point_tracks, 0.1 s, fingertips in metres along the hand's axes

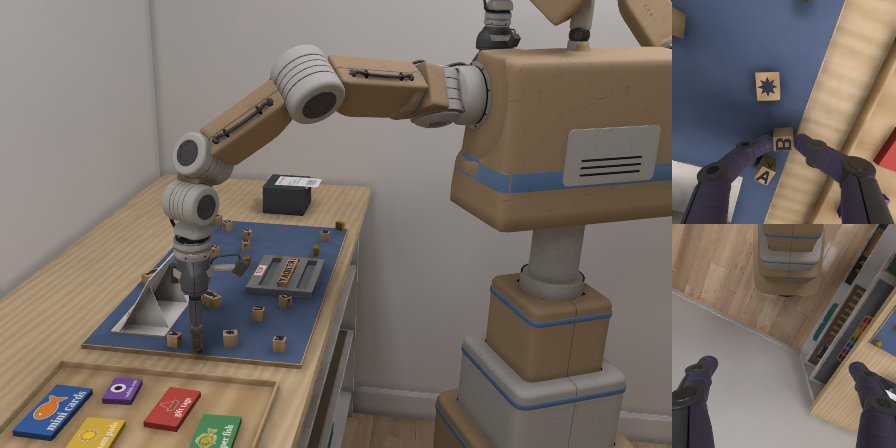R 361 -309 1660, -2 94 35, -95 9 -29, 126, tips 0 -74 146, 0 74 147. L -232 188 1189, -3 94 34, 20 34 -92, 18, tips 0 17 146, 0 -18 147. Base. Camera 629, 2 -94 -35
0: (494.9, 37.4, 1.618)
1: (517.5, 89.3, 1.681)
2: (461.6, 91.4, 1.639)
3 thumb: (0.000, -0.074, 0.146)
4 index: (0.000, 0.074, 0.147)
10: (192.8, 269.8, 1.148)
11: (196.0, 341.4, 1.171)
12: (195.4, 330.4, 1.206)
13 thumb: (0.000, 0.017, 0.146)
14 index: (0.000, -0.018, 0.147)
base: (0.000, 0.000, 0.000)

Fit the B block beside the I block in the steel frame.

0: (495.0, 37.4, 1.618)
1: (517.5, 89.4, 1.681)
2: (461.6, 91.3, 1.639)
10: (192.5, 269.6, 1.148)
11: (195.6, 338.9, 1.178)
12: (195.3, 332.4, 1.199)
13 thumb: (0.000, 0.016, 0.145)
14 index: (0.000, -0.016, 0.146)
